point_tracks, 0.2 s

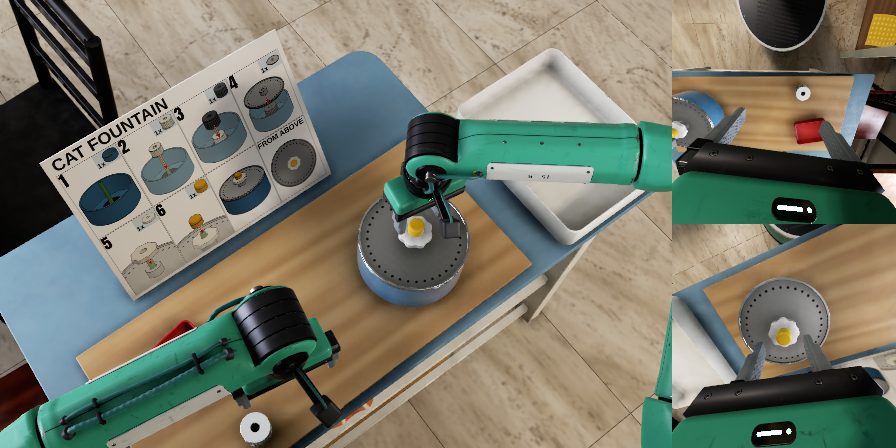R 128 -10 1186, 1 43 90, -90 40 -18, 56. L -63 200 991, 0 43 90, -90 40 -19, 110. Base. Camera 2045, 0 -43 -90
0: (425.3, 178.9, 1.077)
1: (439.1, 206.5, 1.193)
2: (396.1, 226.2, 1.179)
10: (279.7, 351.7, 0.883)
11: (239.9, 399.9, 0.979)
12: (331.1, 355.8, 1.003)
base: (0.000, 0.000, 0.000)

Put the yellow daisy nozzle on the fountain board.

0: (424.4, 181.0, 1.087)
1: (438.2, 208.2, 1.203)
2: (395.5, 227.7, 1.189)
10: (279.7, 351.9, 0.883)
11: (239.8, 399.9, 0.979)
12: (331.1, 355.9, 1.003)
